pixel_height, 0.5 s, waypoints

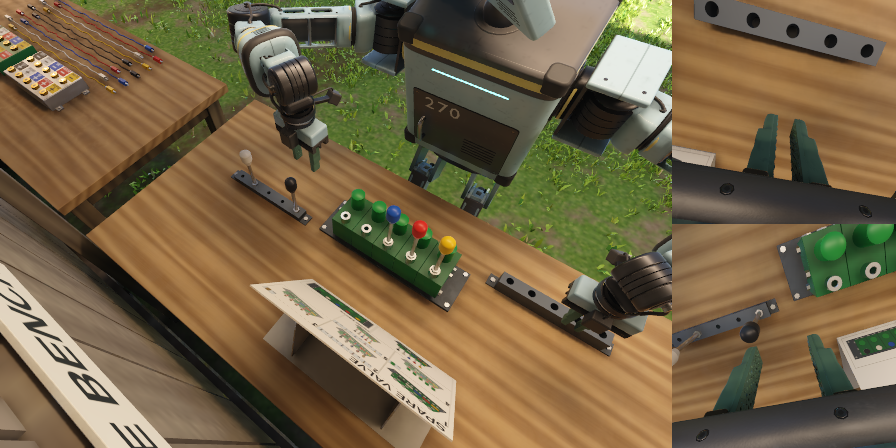R -87 630 559, 2 100 0, 74 -2 -68, 46. L 450 733 212, -1 100 0, 80 1 -60, 14. Base. Camera 904, -3 85 52, 100 3 0

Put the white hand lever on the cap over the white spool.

R258148215499429501500 L573321171500500500500 B500500500
